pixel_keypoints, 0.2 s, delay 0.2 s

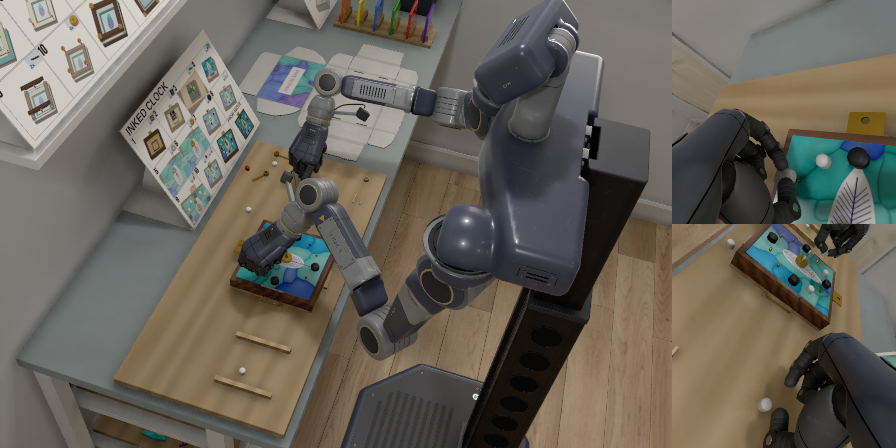R -59 -115 1822, -6 67 74, -39 67 -64, 12, tips 17 28 107, 17 66 107, 6 43 74, -10 40 66, -21 39 59. L -160 96 1596, -6 67 74, 92 -24 29, 2, tips 17 -34 107, 19 -57 109, 7 -45 63, -10 -43 56, -22 -42 51. Base. Camera 1330, 6 -67 -74

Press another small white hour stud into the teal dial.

R476379502478425504471440501t500500500i500500500m500500500r500500500l500500500 L425513502428567501422569502t500493497i501508495m500500500r500500500l500500500 B500500500
